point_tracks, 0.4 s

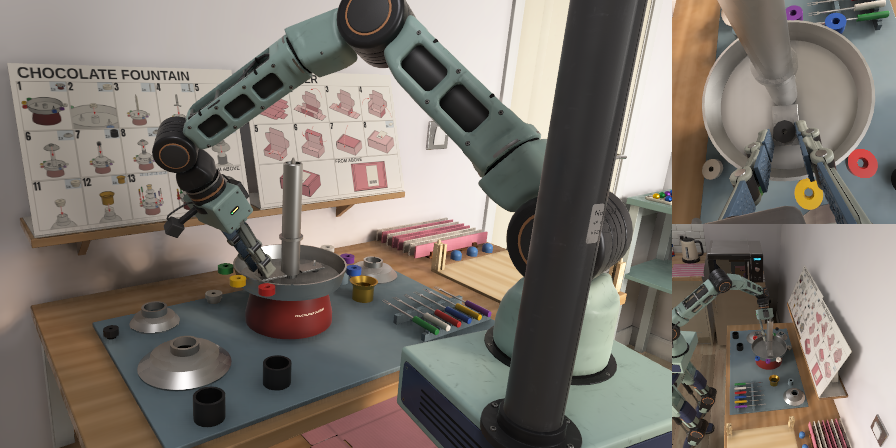R -144 72 1022, 36 69 63, 71 23 -66, 29. Base. Camera 1358, 5 -95 -29
0: (226.2, 216.6, 0.947)
1: (249.2, 258.4, 1.039)
2: (265.6, 265.8, 1.006)
base: (0.000, 0.000, 0.000)

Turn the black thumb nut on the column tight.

0: (237.5, 215.9, 0.956)
1: (259.3, 257.3, 1.047)
2: (275.9, 264.7, 1.015)
